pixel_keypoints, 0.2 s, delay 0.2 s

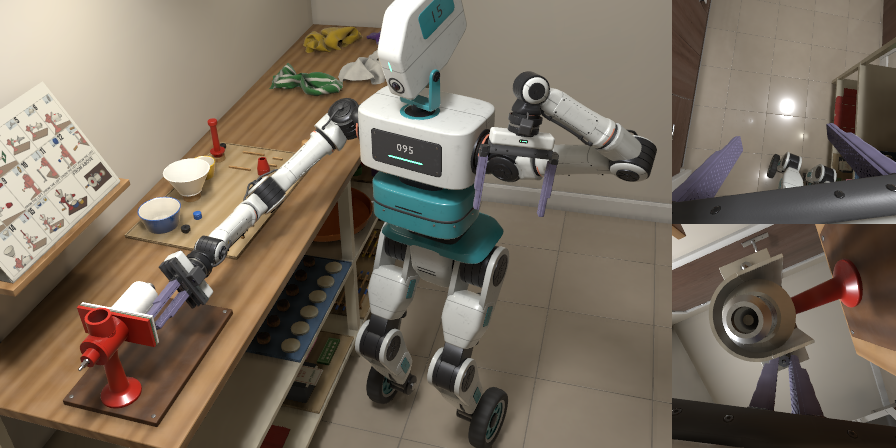R -392 208 1673, -34 56 -75, 53 78 34, 16. L 375 -38 1676, -10 93 34, -99 -11 2, 128. Base. Camera 1264, -7 -82 -56

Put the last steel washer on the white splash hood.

R345593497313637497321652496 L681393500 B500500500
